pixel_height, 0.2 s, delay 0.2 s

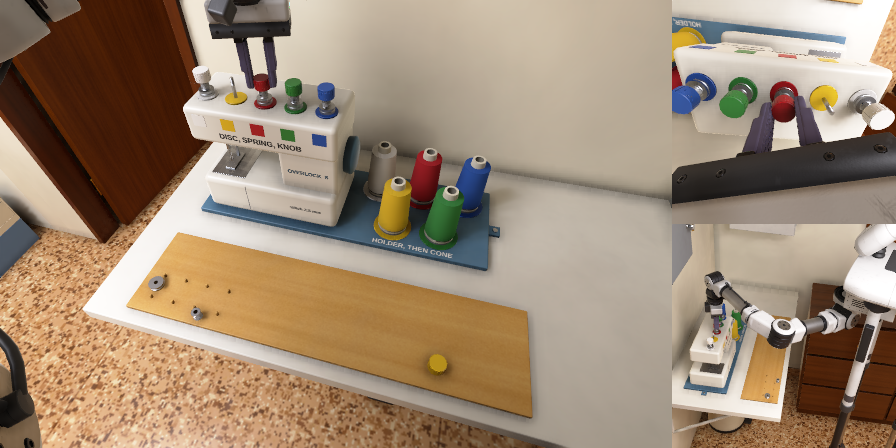R -123 308 571, 0 100 0, -100 0 -5, 25. Base. Camera 588, -1 76 65, 100 1 0

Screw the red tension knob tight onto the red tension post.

R260077280500540500515 B500500500
